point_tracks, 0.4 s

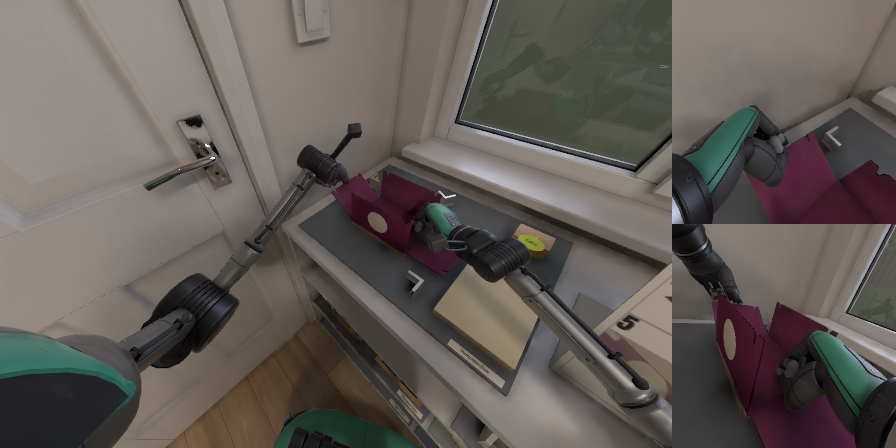R 188 10 565, -35 28 90, 5 -95 31, 0, tips 21 44 80, 17 47 124, 6 44 74, -10 40 66, -22 39 60. L 32 -122 653, 55 36 75, 47 61 -63, 0, tips 21 -44 80, 17 -48 125, 6 -44 75, -10 -40 66, -22 -39 60. Base. Camera 457, -6 -69 -72
0: (447.7, 211.6, 0.458)
1: (409.9, 230.7, 0.562)
2: (409.5, 223.1, 0.569)
3: (0.021, 0.044, 0.080)
4: (0.017, 0.047, 0.124)
5: (0.006, 0.044, 0.074)
6: (-0.010, 0.040, 0.066)
7: (-0.022, 0.039, 0.060)
10: (321.3, 157.2, 0.562)
11: (347.6, 182.7, 0.646)
12: (344.2, 179.3, 0.659)
13: (0.021, -0.044, 0.080)
14: (0.017, -0.048, 0.125)
15: (0.006, -0.044, 0.075)
16: (-0.010, -0.040, 0.066)
17: (-0.022, -0.039, 0.060)
base: (0.000, 0.000, 0.000)

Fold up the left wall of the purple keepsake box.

0: (446.9, 212.8, 0.462)
1: (409.6, 231.8, 0.566)
2: (409.2, 224.3, 0.573)
4: (0.016, 0.053, 0.126)
7: (-0.022, 0.039, 0.059)
10: (345.8, 145.3, 0.508)
11: (365.5, 181.7, 0.591)
12: (361.6, 178.1, 0.604)
14: (0.018, -0.043, 0.123)
